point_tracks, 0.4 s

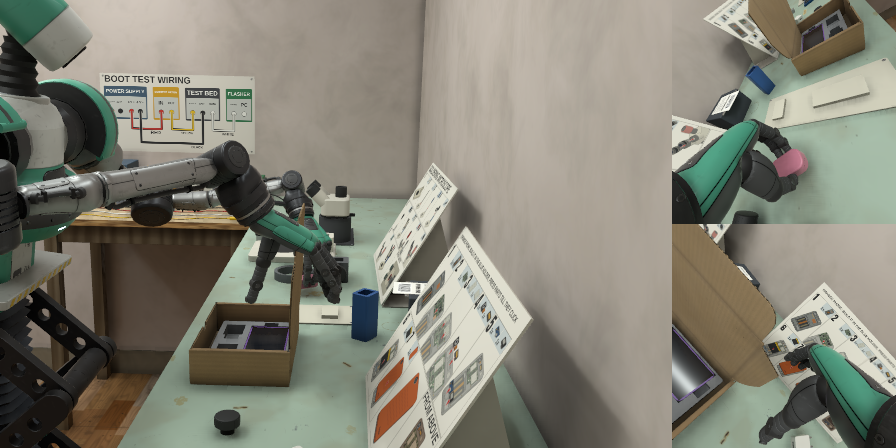R -66 103 1040, -3 97 22, 97 -2 25, 96, tips 15 -12 123, 21 106 124, 4 106 125, -13 107 122, -28 104 102. L -69 121 1594, -3 98 21, -47 -20 86, 28, tips 15 -24 124, 24 -67 125, 6 -67 125, -10 -41 58, -21 -40 53. Base. Camera 1285, 2 -98 -22
0: (292.0, 213.5, 1.013)
1: (251.4, 294.7, 1.025)
2: (328.4, 290.8, 1.054)
3: (0.015, -0.012, 0.123)
4: (0.021, 0.106, 0.124)
5: (0.004, 0.106, 0.125)
6: (-0.013, 0.107, 0.122)
7: (-0.028, 0.104, 0.102)
10: (305.4, 224.8, 1.568)
11: (299.9, 273.6, 1.615)
12: (309.1, 279.2, 1.573)
13: (0.015, -0.024, 0.124)
14: (0.024, -0.067, 0.125)
15: (0.006, -0.067, 0.125)
16: (-0.010, -0.041, 0.058)
17: (-0.021, -0.040, 0.053)
base: (0.000, 0.000, 0.000)

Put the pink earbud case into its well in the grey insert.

0: (291.8, 213.5, 1.013)
1: (251.2, 294.7, 1.025)
2: (328.2, 290.7, 1.054)
10: (305.5, 222.5, 1.567)
11: (301.2, 272.2, 1.607)
12: (307.7, 276.2, 1.578)
13: (0.018, -0.049, 0.116)
14: (0.022, -0.055, 0.122)
15: (0.005, -0.054, 0.121)
16: (-0.010, -0.042, 0.057)
17: (-0.021, -0.041, 0.051)
